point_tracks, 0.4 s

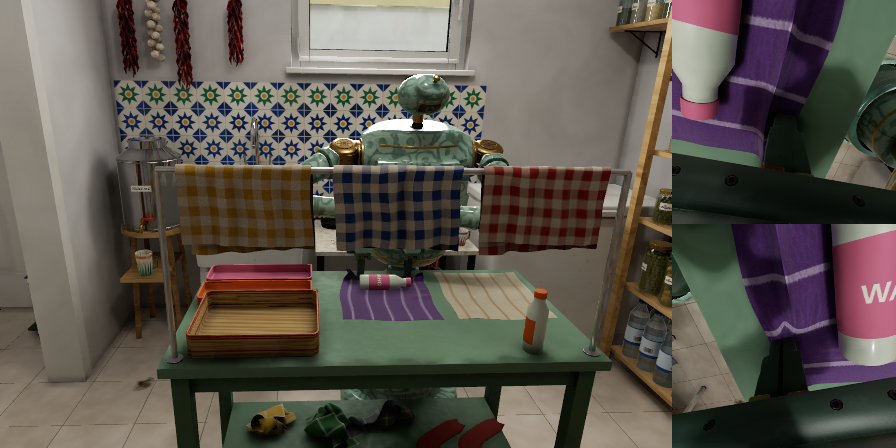R 75 158 1439, -2 95 31, 5 31 -95, 1. L 221 159 1445, -1 95 30, -5 -30 95, 0. Base. Camera 596, 2 -95 -30
0: (360.9, 237.6, 1.402)
1: (359.0, 272.8, 1.449)
2: (359.7, 275.7, 1.429)
10: (408.7, 237.7, 1.408)
11: (405.7, 273.0, 1.454)
12: (407.0, 275.6, 1.435)
base: (0.000, 0.000, 0.000)

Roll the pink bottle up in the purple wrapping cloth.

0: (361.0, 235.9, 1.399)
1: (358.9, 271.2, 1.446)
2: (359.7, 274.3, 1.425)
10: (409.0, 235.9, 1.405)
11: (406.1, 271.3, 1.451)
12: (407.3, 274.0, 1.432)
